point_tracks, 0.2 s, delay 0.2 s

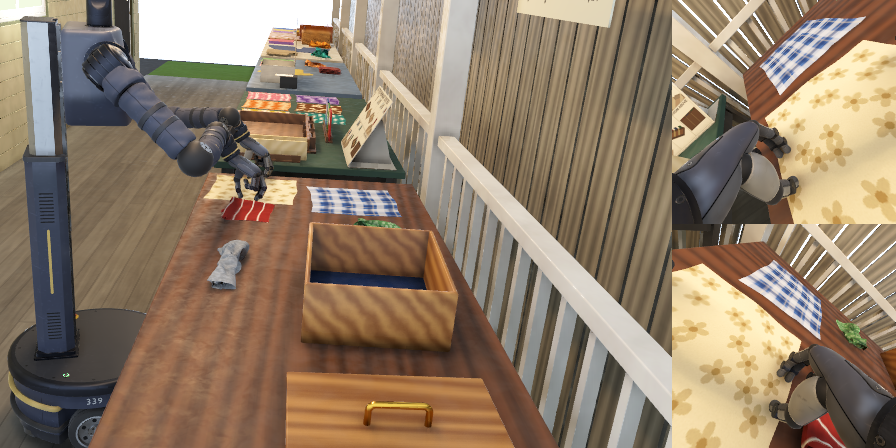R -278 -91 2212, -9 94 33, 100 8 3, 35, tips 15 22 124, 24 72 126, 6 72 126, -10 40 66, -21 40 60. L -279 -170 2439, -9 94 33, -100 -8 -4, 35, tips 15 -22 124, 23 -71 125, 6 -72 125, -10 -41 66, -21 -40 59. Base. Camera 686, 8 -94 -33
0: (249.4, 157.7, 2.172)
1: (239.1, 193.6, 2.212)
2: (256.4, 195.0, 2.213)
3: (0.015, 0.022, 0.124)
4: (0.024, 0.072, 0.126)
5: (0.006, 0.072, 0.126)
6: (-0.010, 0.040, 0.066)
7: (-0.021, 0.040, 0.060)
10: (257.3, 141.2, 2.400)
11: (247.7, 174.0, 2.438)
12: (263.3, 175.3, 2.440)
13: (0.015, -0.022, 0.124)
14: (0.023, -0.071, 0.125)
15: (0.006, -0.072, 0.125)
16: (-0.010, -0.041, 0.066)
17: (-0.021, -0.040, 0.059)
base: (0.000, 0.000, 0.000)

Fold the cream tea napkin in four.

0: (249.2, 159.1, 2.174)
1: (238.9, 194.9, 2.213)
2: (256.1, 196.3, 2.215)
3: (0.015, 0.022, 0.125)
5: (0.006, 0.072, 0.125)
6: (-0.010, 0.041, 0.066)
10: (257.3, 142.5, 2.401)
11: (247.7, 175.2, 2.440)
12: (263.3, 176.5, 2.442)
14: (0.023, -0.072, 0.125)
17: (-0.021, -0.039, 0.059)
